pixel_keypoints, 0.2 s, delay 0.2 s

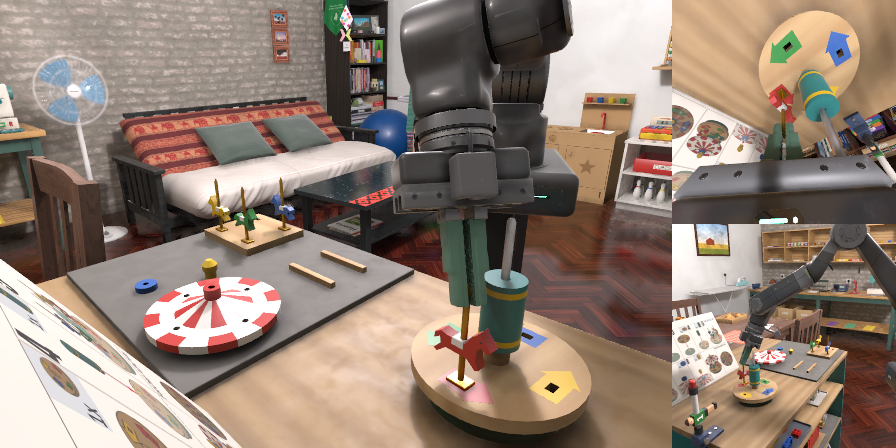R 114 59 383, 6 100 -7, 100 -5 6, 5. Base. Camera 325, -3 -94 -34

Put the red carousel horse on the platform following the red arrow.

R619397500605602499654597501 B500500500
